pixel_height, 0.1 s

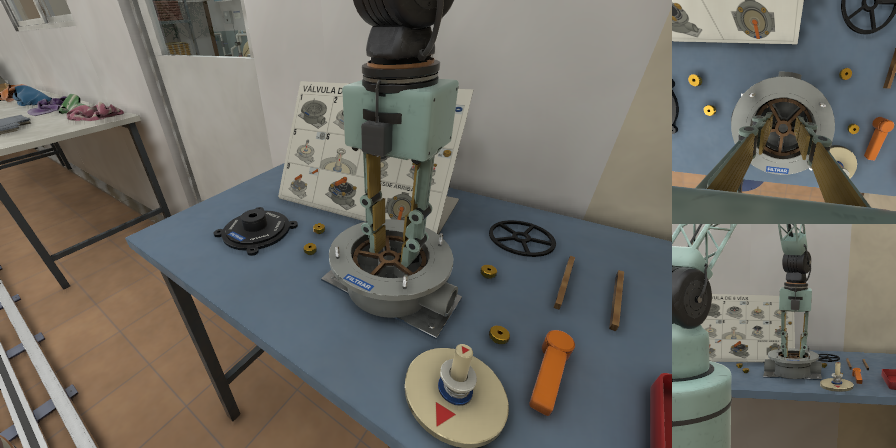R 73 315 421, 0 100 0, 78 0 -62, 44. Base. Camera 406, -3 54 84, 100 6 0

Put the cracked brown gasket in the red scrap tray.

R392240095500500500496 B500500500
